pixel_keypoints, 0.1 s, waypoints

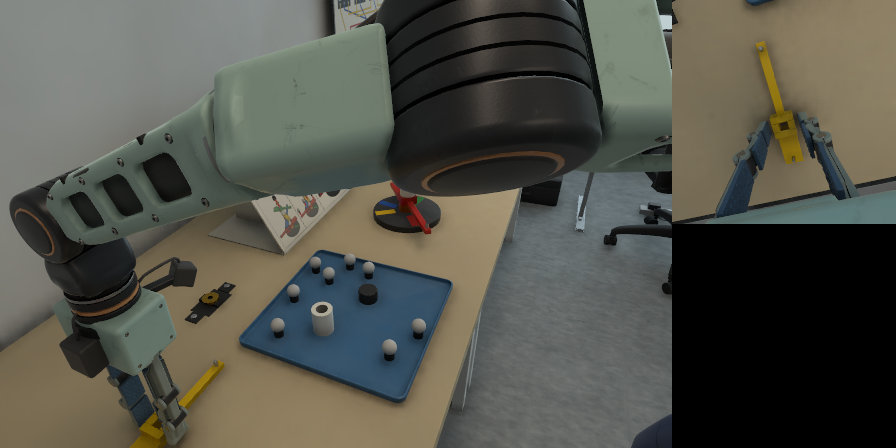R -215 230 536, 6 85 52, 89 19 -41, 44. Base. Camera 491, -5 -86 -51

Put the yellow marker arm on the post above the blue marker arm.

R292683506303774505342803505 B500500500
